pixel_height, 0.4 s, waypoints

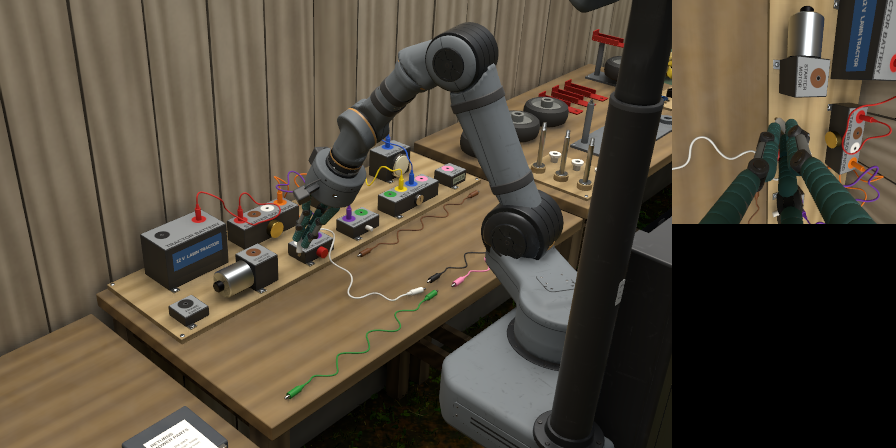R -57 825 1376, -37 90 23, -93 -36 -6, 9. Base. Camera 937, 0 50 87, 100 -1 0

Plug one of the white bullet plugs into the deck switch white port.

R308225111526483499491 B500500500
